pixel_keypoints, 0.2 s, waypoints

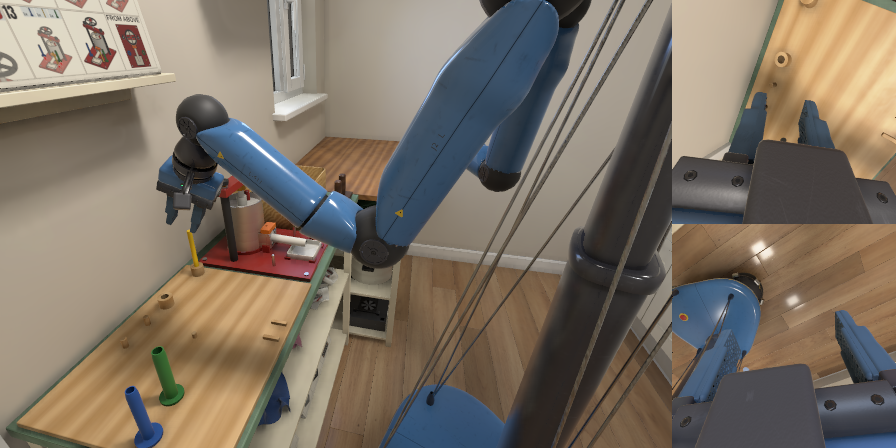R 352 -160 1201, -1 89 47, 53 -39 75, 94. L -291 -8 660, -41 67 63, 91 36 21, 34. Base. Camera 557, 1 -88 -47

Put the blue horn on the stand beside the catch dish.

R604379500 L344457427354537437320525428 B500500500
